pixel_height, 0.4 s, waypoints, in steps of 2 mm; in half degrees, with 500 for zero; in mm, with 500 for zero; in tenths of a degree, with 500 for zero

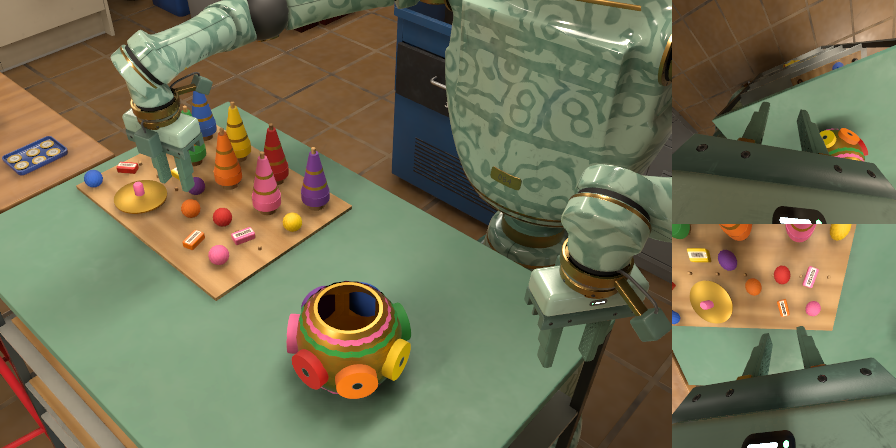R -265 682 903, 3 100 6, 87 0 -49, 36. L 253 643 517, -1 100 0, -98 -1 -18, 40. Base. Camera 1700, -1 65 76, 100 2 0

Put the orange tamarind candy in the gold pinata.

R190227451494497504500 L566351528 B500500500
